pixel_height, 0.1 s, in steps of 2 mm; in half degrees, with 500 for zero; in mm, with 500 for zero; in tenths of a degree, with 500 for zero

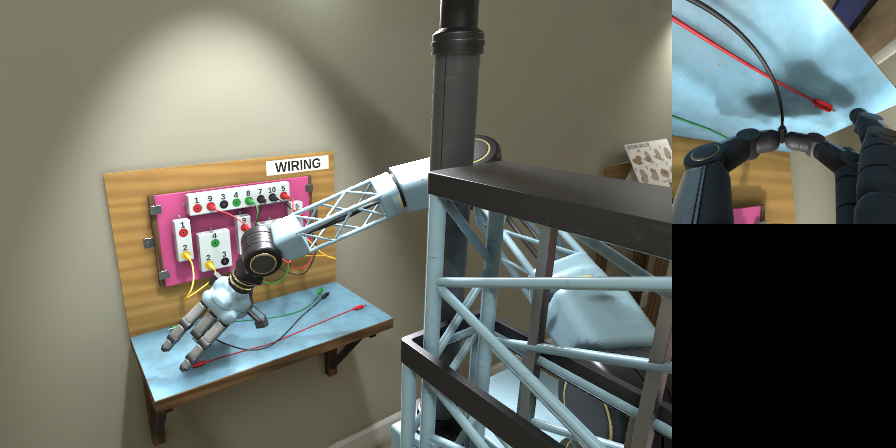R -310 557 946, -54 83 18, -42 -8 -90, 5, tips 0 -17 158, 30 94 177, 0 11 160, -30 95 177. Base. Camera 1342, 0 29 96, 100 1 0

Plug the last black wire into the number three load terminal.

R210334395504503496495t500506496i500500500m500490494r500500500 B500500500
